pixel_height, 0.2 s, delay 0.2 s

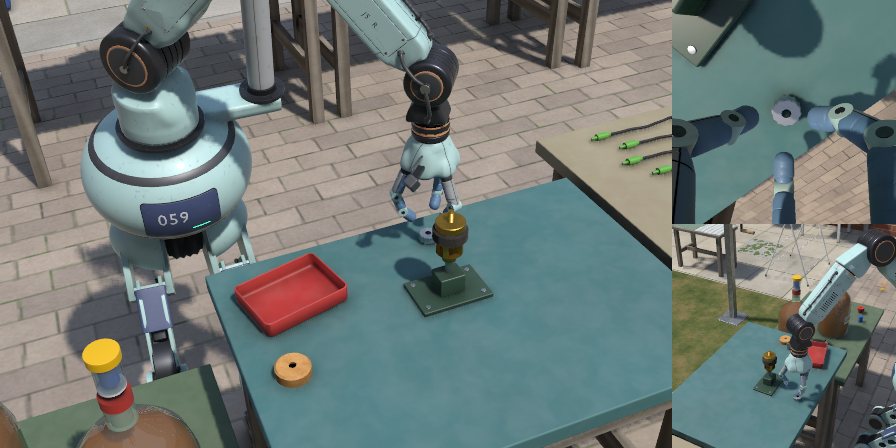R 113 806 1103, 0 100 0, -60 0 80, 43, tips 0 -31 146, 26 15 146, -24 14 146. Camera 871, -3 60 80, 100 5 0

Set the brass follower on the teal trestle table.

R436179156500500500518t500492501i507504501m491505501
